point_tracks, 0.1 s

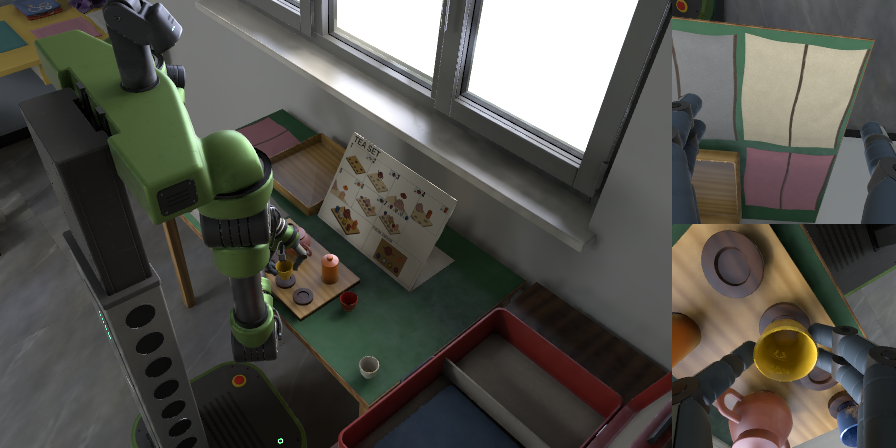R -143 121 1694, -1 73 68, -99 10 -11, 40, tips 0 -29 145, 12 28 146, -12 29 146. L -520 -294 1925, 0 73 69, -65 -52 55, 126, tips 0 75 145, 12 -74 147, -12 -74 147. Base. Camera 1338, 0 -73 -69
0: (281.4, 235.5, 1.612)
1: (294.4, 265.2, 1.697)
2: (273.1, 267.4, 1.690)
3: (0.000, -0.029, 0.145)
4: (0.012, 0.028, 0.146)
5: (-0.012, 0.029, 0.146)
10: (164.1, 97.7, 1.842)
11: (160.1, 120.6, 1.965)
12: (183.1, 140.8, 1.885)
13: (0.000, 0.075, 0.145)
14: (0.012, -0.074, 0.147)
15: (-0.012, -0.074, 0.147)
base: (0.000, 0.000, 0.000)

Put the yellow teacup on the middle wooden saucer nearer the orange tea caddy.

0: (281.6, 235.9, 1.612)
1: (291.9, 265.7, 1.697)
2: (275.9, 267.4, 1.692)
3: (0.000, -0.022, 0.143)
4: (0.012, 0.022, 0.145)
5: (-0.012, 0.021, 0.145)
10: (164.1, 97.7, 1.843)
11: (160.1, 120.6, 1.966)
12: (183.2, 140.8, 1.885)
